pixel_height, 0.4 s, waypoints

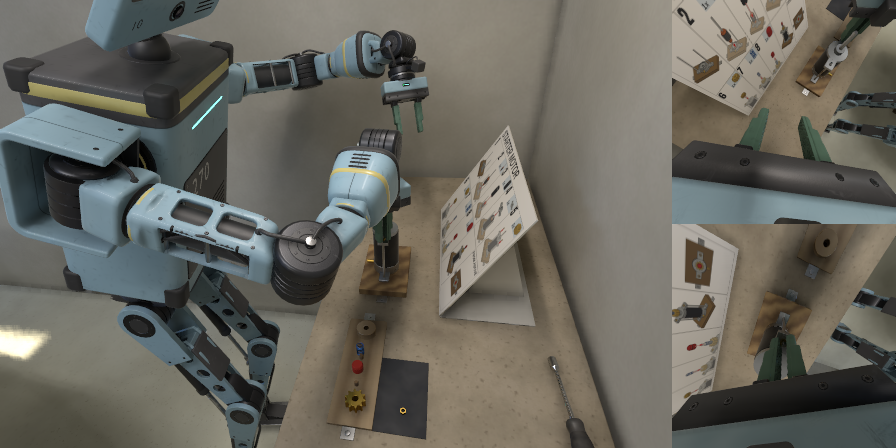R 53 547 733, -1 100 0, -92 -1 -39, 9. L 152 425 1014, 8 86 -50, -99 0 -15, 43. Base. Camera 695, -5 57 82, 100 9 0

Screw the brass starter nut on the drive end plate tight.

R382233150500500500515 L409128270 B500500500
